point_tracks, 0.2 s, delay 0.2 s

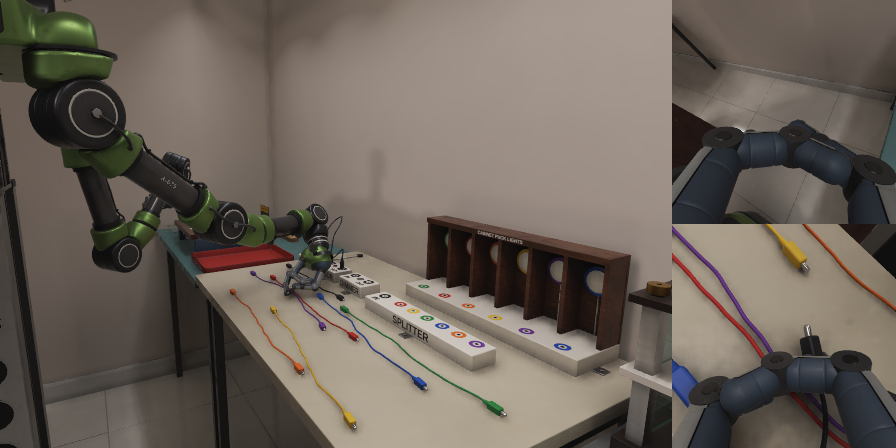R -106 189 1221, -44 78 -45, -90 -40 18, 0, tips 0 15 125, 12 -19 94, -12 28 149. L -660 -60 1605, -77 51 38, 56 24 79, 0, tips 0 11 145, 12 21 98, -12 -25 146. Base. Camera 419, 0 -98 -19
0: (316.3, 256.3, 1.274)
1: (299.5, 293.4, 1.219)
2: (293.0, 290.3, 1.222)
3: (0.000, 0.015, 0.125)
4: (0.012, -0.019, 0.094)
5: (-0.012, 0.028, 0.149)
10: (173.0, 188.1, 1.560)
11: (154.4, 207.0, 1.613)
12: (149.5, 205.5, 1.597)
13: (0.000, 0.011, 0.145)
14: (0.012, 0.021, 0.098)
15: (-0.012, -0.025, 0.146)
base: (0.000, 0.000, 0.000)

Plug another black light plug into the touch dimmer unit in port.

0: (316.3, 252.5, 1.271)
1: (299.4, 289.5, 1.216)
2: (293.0, 286.4, 1.220)
3: (0.000, 0.032, 0.102)
4: (0.012, -0.022, 0.097)
5: (-0.012, -0.002, 0.139)
10: (173.0, 188.1, 1.559)
11: (154.4, 207.0, 1.613)
12: (149.5, 205.5, 1.597)
13: (0.000, 0.010, 0.146)
14: (0.012, 0.022, 0.098)
15: (-0.012, -0.024, 0.147)
